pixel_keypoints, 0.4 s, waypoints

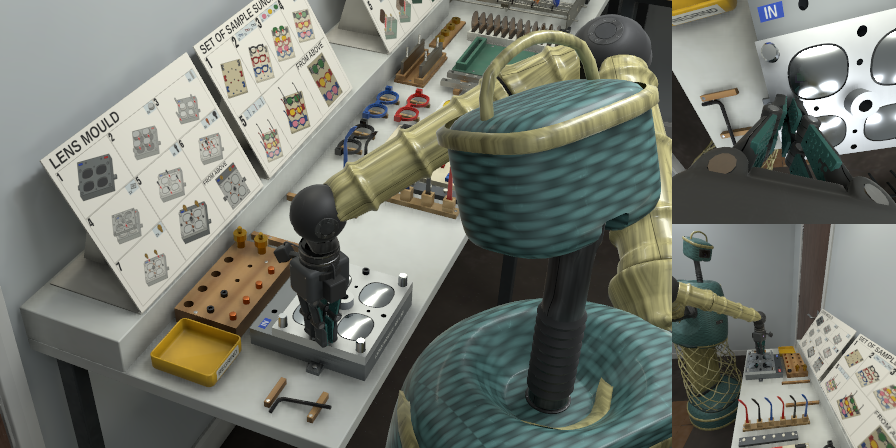R -25 171 1535, 0 81 59, 80 -36 48, 6. Base. Camera 1115, -1 -81 -59

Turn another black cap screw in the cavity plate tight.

R483568499477652505489654494 B500500500
